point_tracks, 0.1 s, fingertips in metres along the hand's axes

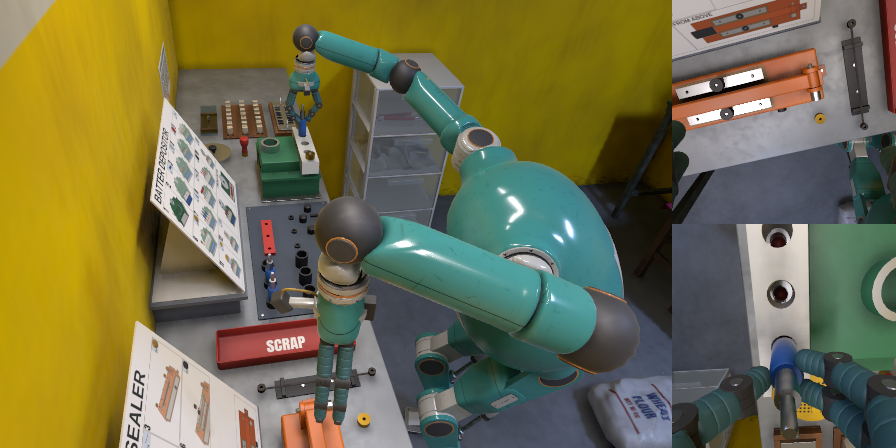R -100 -324 1464, -8 77 63, -98 7 -20, 15, tips 0 -17 145, 12 15 147, -12 15 147. L -2 188 659, -7 77 63, 8 -63 78, 126, tips 0 75 145, 12 -74 147, -12 -74 147. Base. Camera 862, 7 -77 -63
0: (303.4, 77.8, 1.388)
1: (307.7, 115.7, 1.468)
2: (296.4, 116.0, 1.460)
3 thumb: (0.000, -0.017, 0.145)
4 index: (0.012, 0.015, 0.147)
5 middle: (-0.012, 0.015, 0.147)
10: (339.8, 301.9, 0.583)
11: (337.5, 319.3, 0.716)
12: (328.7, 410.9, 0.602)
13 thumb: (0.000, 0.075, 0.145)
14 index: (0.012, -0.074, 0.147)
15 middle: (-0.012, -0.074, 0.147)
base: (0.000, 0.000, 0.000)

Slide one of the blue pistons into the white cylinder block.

0: (303.4, 79.8, 1.392)
1: (305.3, 117.6, 1.470)
2: (298.7, 117.8, 1.466)
3 thumb: (0.000, -0.006, 0.141)
4 index: (0.012, 0.006, 0.143)
5 middle: (-0.012, 0.006, 0.143)
10: (339.8, 302.0, 0.583)
11: (337.4, 319.4, 0.716)
12: (328.6, 411.0, 0.602)
